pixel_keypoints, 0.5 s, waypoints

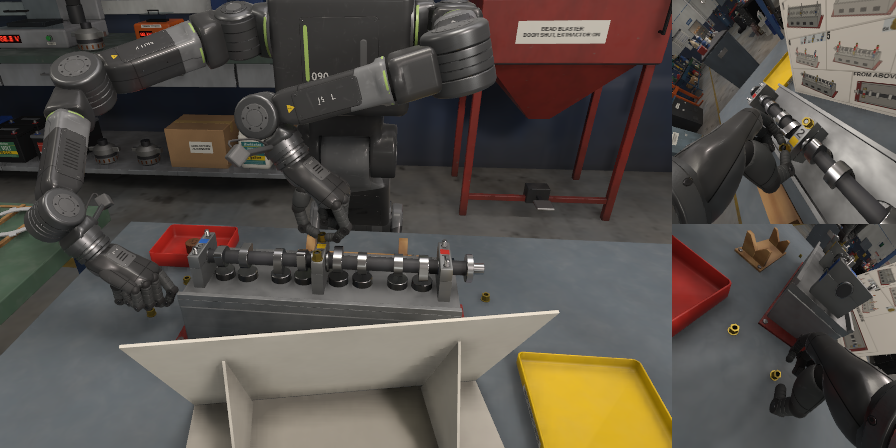R -340 151 875, 3 86 50, 99 4 -13, 23, tips 16 21 106, 17 73 108, 7 43 74, -10 40 66, -22 39 59. L -20 27 796, 3 87 50, -91 -19 37, 1, tips 18 -35 106, 19 -58 108, 6 -44 69, -10 -40 61, -21 -40 56. Base. Camera 582, -2 -86 -50

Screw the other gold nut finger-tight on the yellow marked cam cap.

R297540500301622500326624500t500500500m500500500r500500500l501500500 L485425496487522500488530493t502484491i503518489m500500495r500500497l500499497 B500500500
